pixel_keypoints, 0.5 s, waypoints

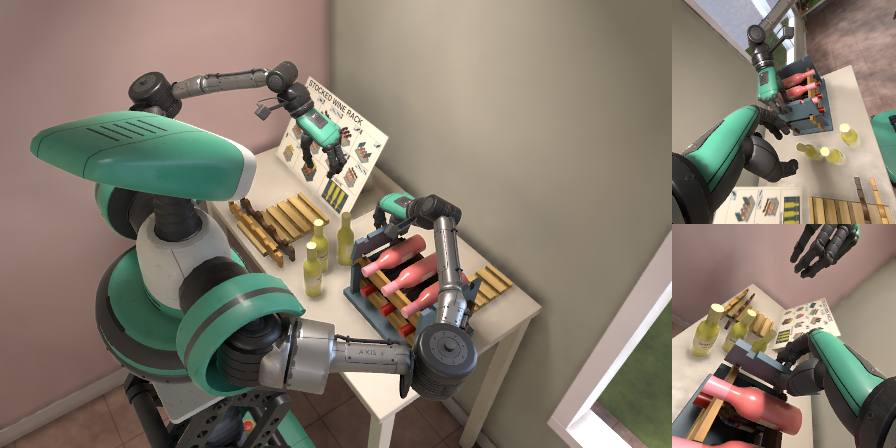R 116 12 1240, -13 55 82, -53 -74 42, 5, tips 15 37 124, 25 57 126, 6 57 125, -10 42 56, -21 38 54. L -35 -131 1219, -1 70 71, -86 -37 35, 41, tips 15 -19 124, 23 -75 125, 6 -75 125, -10 -40 66, -22 -39 59. Base. Camera 1093, 1 -71 -70

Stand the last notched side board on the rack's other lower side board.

R559464504550513505546505503t504527488i496486494m499487493r500499500l501500500 L484350500474409499494420501t500500500i500500500m500500500r500500500l500500500 B500500500
